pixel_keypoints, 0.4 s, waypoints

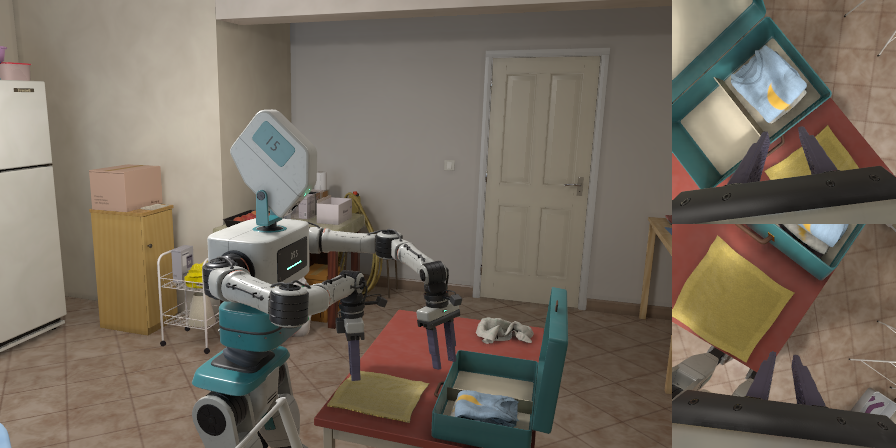R 52 411 1643, 5 98 17, 9 17 -98, 30. L 309 389 1697, 14 98 14, -78 20 -60, 54. Base. Camera 895, 0 -98 -21

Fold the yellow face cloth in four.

R502665525503720526501731527 L588661491585726495594716492
